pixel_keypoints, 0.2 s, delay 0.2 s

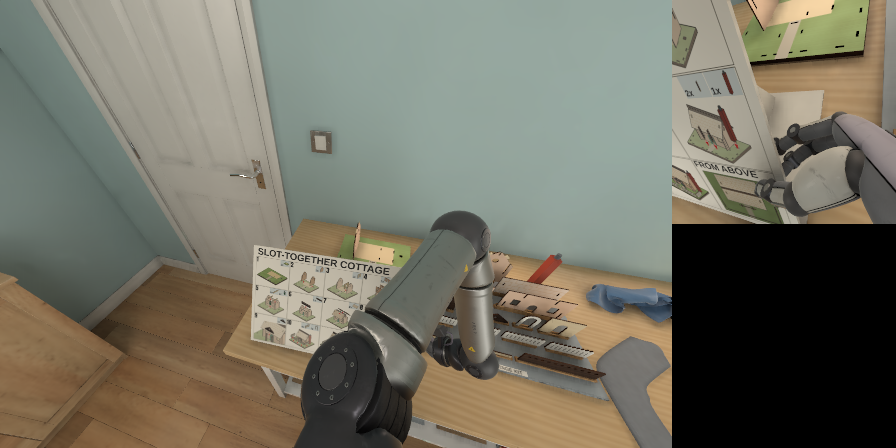R 152 317 605, -91 34 23, 17 -18 97, 11, tips 13 26 105, 25 49 105, 5 50 105, -9 36 48. Base. Head -75 40. Camera 713, 0 -77 -64

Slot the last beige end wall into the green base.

R600658500555681493555665507t500497500i496506500m500506500r500499506 B500500500 E501500
